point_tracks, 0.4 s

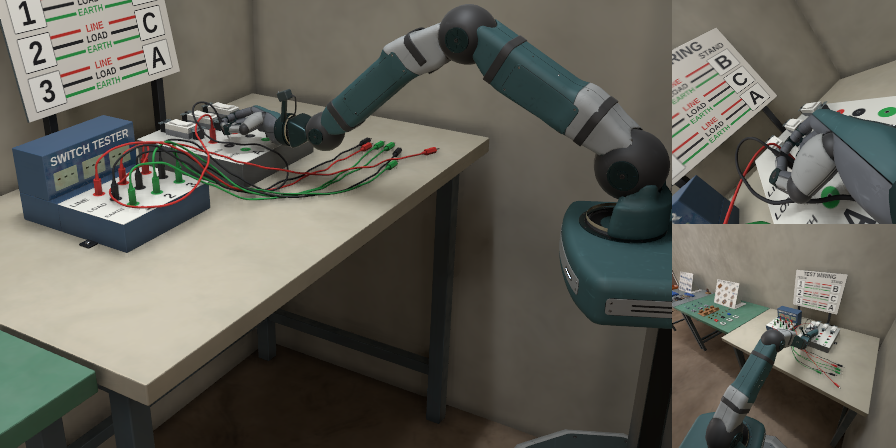R -238 -198 1759, -98 20 -3, -11 -42 90, 0, tips 18 35 106, 18 56 108, 6 45 62. Base. Camera 667, -1 -90 -43
0: (275.8, 113.9, 1.763)
1: (217.7, 126.9, 1.750)
2: (217.8, 123.7, 1.768)
3: (0.018, 0.035, 0.106)
4: (0.018, 0.056, 0.108)
5: (0.006, 0.045, 0.062)
base: (0.000, 0.000, 0.000)

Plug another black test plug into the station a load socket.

0: (274.5, 118.6, 1.770)
1: (216.7, 131.7, 1.758)
2: (216.9, 128.6, 1.776)
3: (0.020, 0.051, 0.097)
4: (0.023, 0.039, 0.096)
